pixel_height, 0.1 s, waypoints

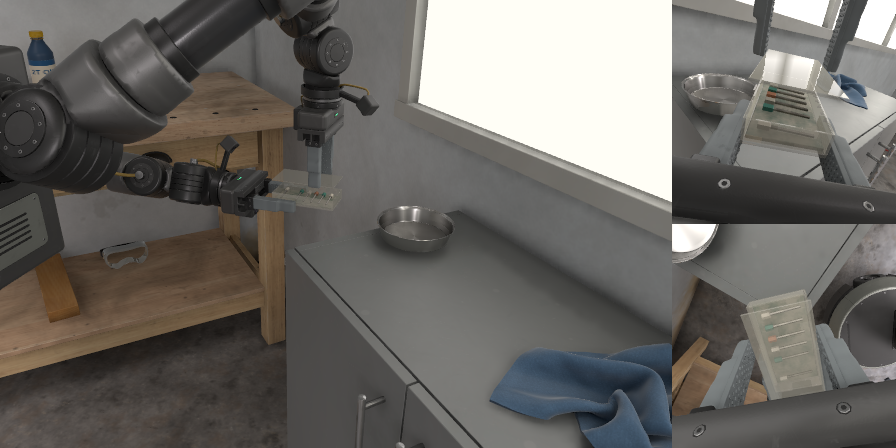R -16 344 880, 0 100 -1, -28 -1 -96, 57. L -61 399 894, 96 0 -27, -27 0 -96, 57. Camera 503, 1 45 89, 100 -3 0

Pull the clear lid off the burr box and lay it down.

R329176159500513500491 L294198105499500501490
